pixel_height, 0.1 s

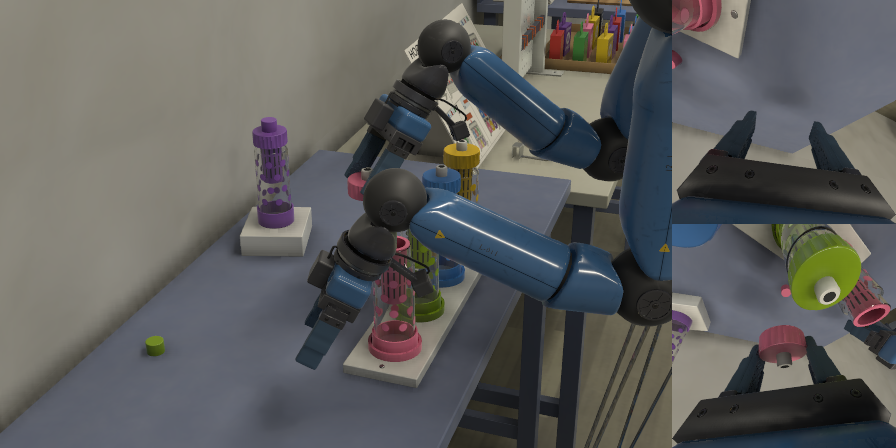R 18 571 1302, -53 83 -18, 33 0 -94, 57. L -56 679 1055, -47 88 5, -11 0 -99, 75. Base. Camera 793, -2 44 90, 100 4 0

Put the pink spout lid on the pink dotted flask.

R372190229500488500490 L313337114500500500500 B500500500
